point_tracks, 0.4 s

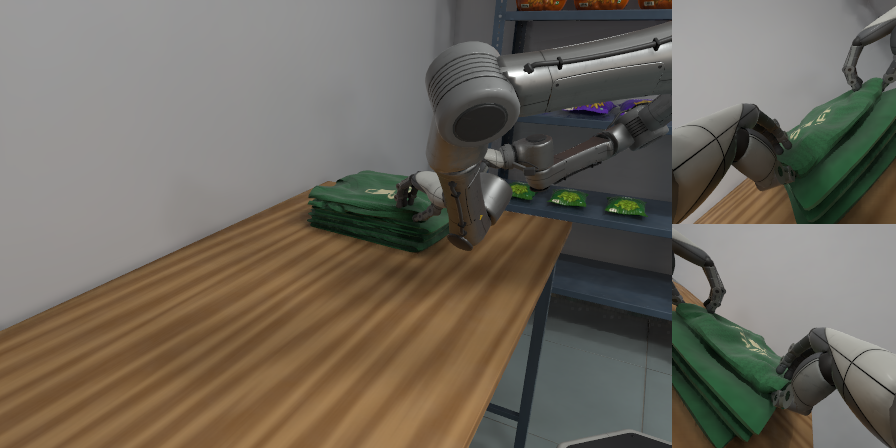R 294 -105 1345, -64 69 35, -76 -63 -15, 24, tips 15 30 134, 24 70 135, 6 69 136, -11 70 132. L 174 -34 1158, -35 52 78, 42 83 -37, 25, tips 15 -30 134, 25 -72 135, 7 -72 135, -11 -70 132. Base. Camera 475, 0 -93 -36
0: (481.5, 148.7, 1.303)
1: (453.9, 188.1, 1.348)
2: (441.6, 177.3, 1.341)
3: (0.015, 0.030, 0.134)
4: (0.024, 0.070, 0.135)
5: (0.006, 0.069, 0.136)
6: (-0.011, 0.070, 0.132)
10: (439.3, 176.1, 1.065)
11: (417.2, 216.2, 1.150)
12: (407.5, 199.7, 1.166)
13: (0.015, -0.030, 0.134)
14: (0.025, -0.072, 0.135)
15: (0.007, -0.072, 0.135)
16: (-0.011, -0.070, 0.132)
base: (0.000, 0.000, 0.000)

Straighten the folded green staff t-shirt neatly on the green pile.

0: (482.5, 149.3, 1.305)
1: (453.3, 187.3, 1.348)
2: (444.1, 179.2, 1.343)
3: (0.016, 0.036, 0.134)
4: (0.024, 0.064, 0.135)
5: (0.006, 0.064, 0.135)
6: (-0.011, 0.064, 0.132)
10: (438.8, 177.5, 1.062)
11: (415.8, 215.2, 1.150)
12: (408.7, 202.5, 1.163)
13: (0.015, -0.034, 0.134)
14: (0.025, -0.064, 0.135)
15: (0.007, -0.064, 0.135)
16: (-0.011, -0.066, 0.132)
